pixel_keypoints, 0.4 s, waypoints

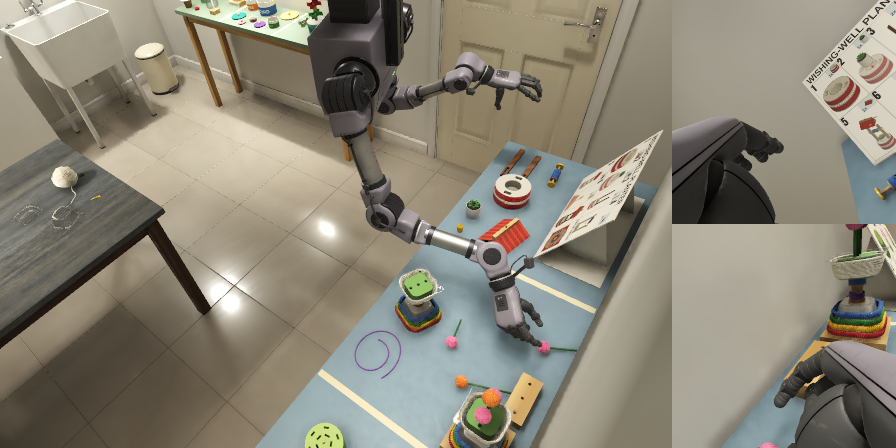R 508 275 1137, 73 64 25, -41 70 -58, 28, tips 15 16 124, 23 76 126, 5 43 74, -11 40 66, -27 37 59. L 631 -418 1554, 60 58 55, -71 8 70, 96, tips 15 22 118, 27 -115 120, 5 -117 119, -17 -116 115, -42 -112 96. Base. Camera 1151, -13 -67 -73

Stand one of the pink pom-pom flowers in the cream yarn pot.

R673641528704670526701690531t500500500i500500500m500500500r500500500l500500499 L666279500665324498695313502t500501500i500497497m500500501r500501501l500500500 B500500500
